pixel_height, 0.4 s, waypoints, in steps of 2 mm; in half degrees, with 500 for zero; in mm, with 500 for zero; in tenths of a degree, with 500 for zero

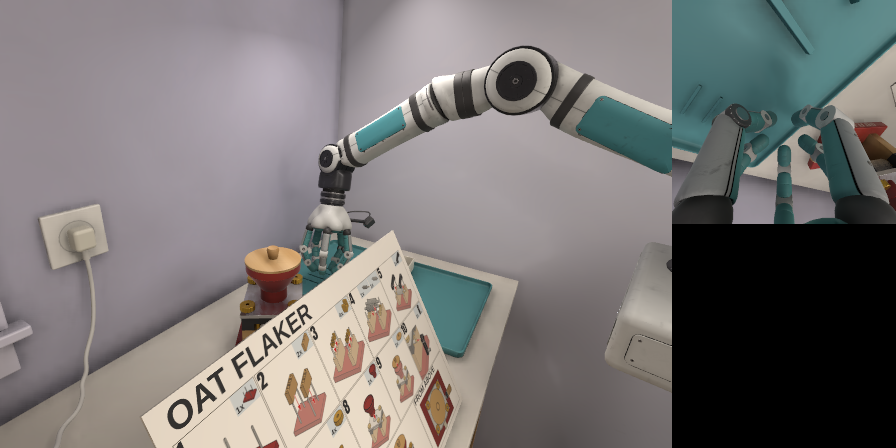R -11 412 793, -8 96 -27, -65 -26 -72, 37, tips 0 -27 147, 26 -8 146, 15 22 146, -15 21 146, -26 -9 146. Base. Camera 1259, 1 36 93, 100 -4 0

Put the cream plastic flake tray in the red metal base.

R344260429506560483499t500500500i498500500m500500500r500500500l501501500 B500500500
